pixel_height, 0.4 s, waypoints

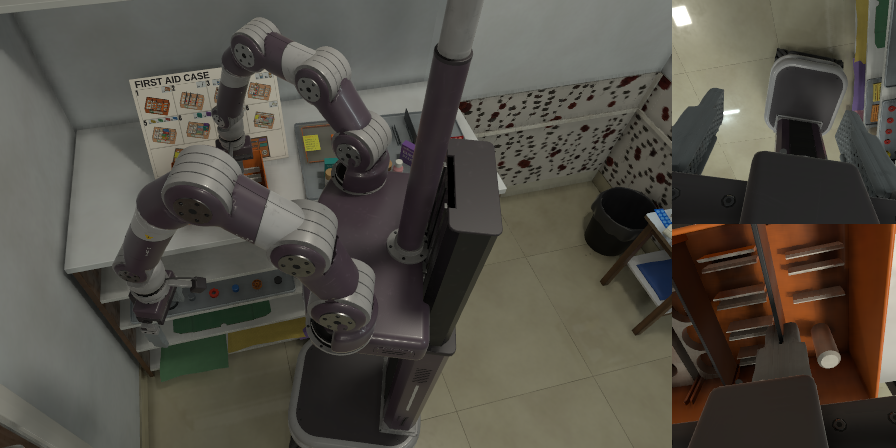R -259 1078 1001, 0 100 0, 97 0 22, 2. L -327 955 474, 0 100 0, 12 0 99, 94. Base. Camera 1168, 2 80 61, 100 -2 0

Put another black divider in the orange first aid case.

R239175079500500500498 L168318212500500500500 B500500500
